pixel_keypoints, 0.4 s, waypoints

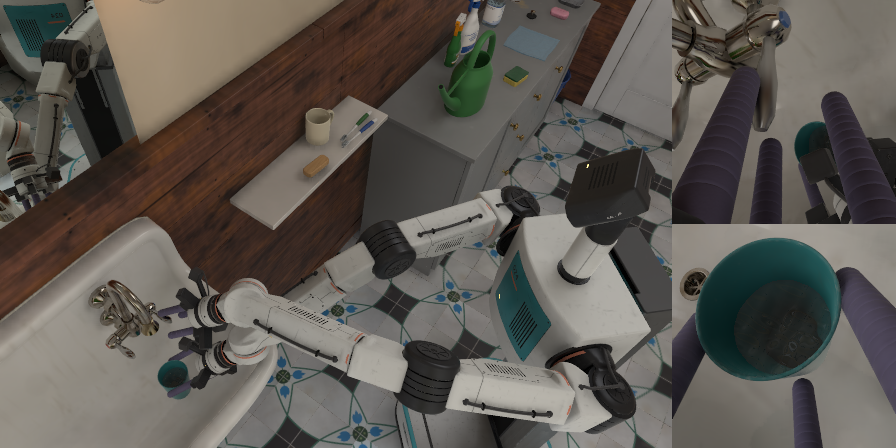R -395 392 1373, -78 47 40, -44 -88 18, 84. L -378 224 1256, -80 26 55, 47 -30 83, 48. Camera 2243, 5 -61 -79

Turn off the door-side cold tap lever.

R377704499351757500338705498 L370617515342619508324636512
